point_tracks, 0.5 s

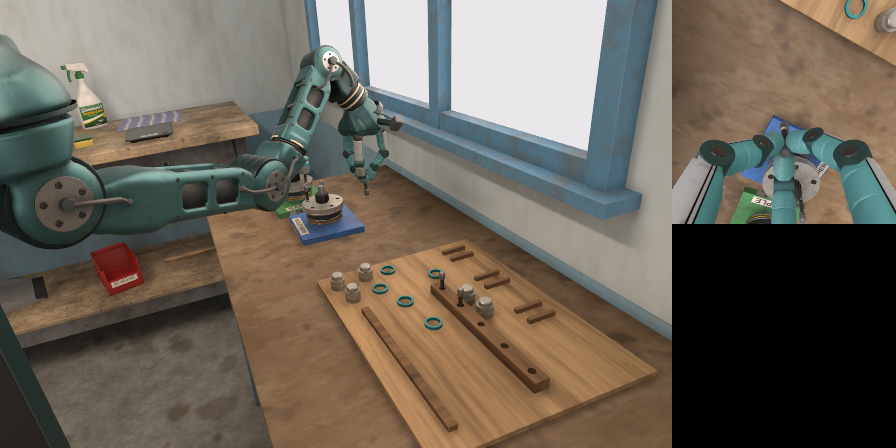R 62 -105 1009, 10 90 43, -96 20 -20, 4, tips 0 -9 152, 10 6 152, -9 5 152. Base. Camera 498, -10 -90 -43
0: (360.1, 118.0, 0.958)
1: (369.5, 172.8, 1.012)
2: (358.8, 174.8, 1.007)
3: (0.000, -0.009, 0.152)
4: (0.010, 0.006, 0.152)
5: (-0.009, 0.005, 0.152)
base: (0.000, 0.000, 0.000)

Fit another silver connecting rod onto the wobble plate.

0: (330.2, 120.2, 1.049)
1: (339.5, 170.2, 1.104)
2: (331.6, 172.1, 1.098)
3: (0.000, 0.005, 0.144)
4: (-0.007, -0.004, 0.141)
5: (0.007, -0.004, 0.141)
